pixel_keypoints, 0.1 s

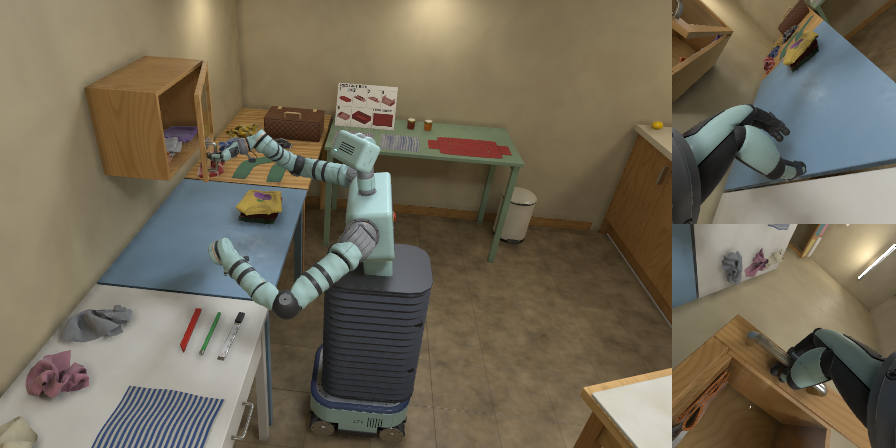R -480 -257 1805, -97 0 24, -21 52 -83, 0, tips 11 41 101, 18 37 104, 3 38 102. L -407 160 1739, -9 76 64, 31 63 -71, 42, tips 12 -12 104, 18 -67 105, 4 -67 105. Base. Camera 1227, 5 -84 -54

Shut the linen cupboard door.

R395397495369397496365400496t506527482i497480487m502494497 L387528500390575498387554502t500500500i500499500m500500500 B500500500
